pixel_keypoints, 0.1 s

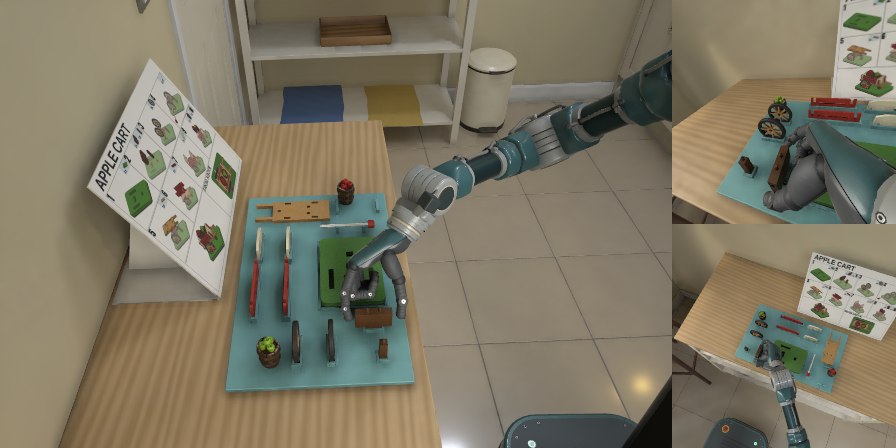R 61 143 892, 5 100 -3, -100 5 -1, 48, tips 15 3 125, 15 88 125, 6 43 74, -10 40 66, -22 39 60. Base. Camera 750, -2 -74 -67

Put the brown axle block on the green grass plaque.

R532522501556630501517633501t500504500i500494500m500500500r500500500l501499500
